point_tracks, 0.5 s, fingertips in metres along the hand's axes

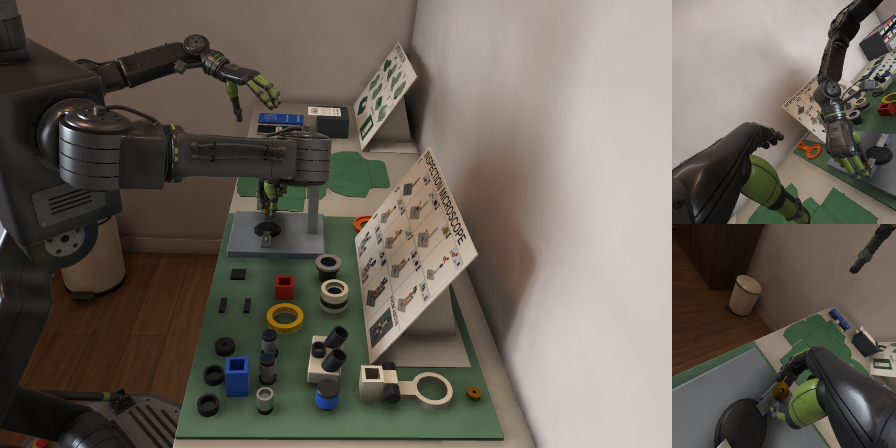R -169 -41 1378, -7 84 54, -42 -51 75, 27, tips 15 26 125, 24 68 125, 6 67 125, -10 40 66, -21 39 60. L -208 -290 1395, 39 88 28, -79 17 58, 96, tips 15 12 123, 21 -106 124, 4 -106 125, -13 -107 122, -28 -104 102. Base. Camera 778, 6 -84 -54
0: (268.6, 164.4, 1.314)
1: (271.5, 211.5, 1.361)
2: (265.3, 202.4, 1.396)
3 thumb: (0.015, 0.026, 0.125)
4 index: (0.024, 0.068, 0.125)
5 middle: (0.006, 0.067, 0.125)
6 ring: (-0.010, 0.040, 0.066)
7 little: (-0.021, 0.039, 0.060)
10: (233.2, 65.4, 1.361)
11: (238.4, 116.6, 1.429)
12: (270.4, 103.5, 1.361)
13 thumb: (0.015, 0.012, 0.123)
14 index: (0.021, -0.106, 0.124)
15 middle: (0.004, -0.106, 0.125)
16 ring: (-0.013, -0.107, 0.122)
17 little: (-0.028, -0.104, 0.102)
base: (0.000, 0.000, 0.000)

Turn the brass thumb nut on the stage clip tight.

0: (268.3, 163.8, 1.314)
1: (270.5, 210.0, 1.364)
2: (265.9, 202.8, 1.392)
3 thumb: (0.015, 0.031, 0.124)
4 index: (0.024, 0.063, 0.125)
5 middle: (0.006, 0.062, 0.125)
10: (233.1, 65.3, 1.361)
11: (238.2, 116.5, 1.429)
12: (270.2, 103.5, 1.361)
